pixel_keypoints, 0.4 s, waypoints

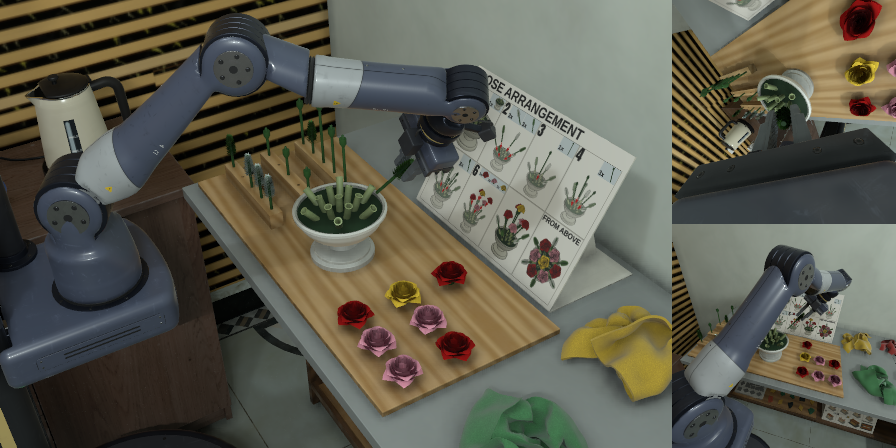R 118 -96 1457, -32 43 84, 35 88 -32, 21. Base. Camera 1841, -6 -81 -58

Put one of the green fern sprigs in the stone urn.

R597377507566423504570438509 B500500500
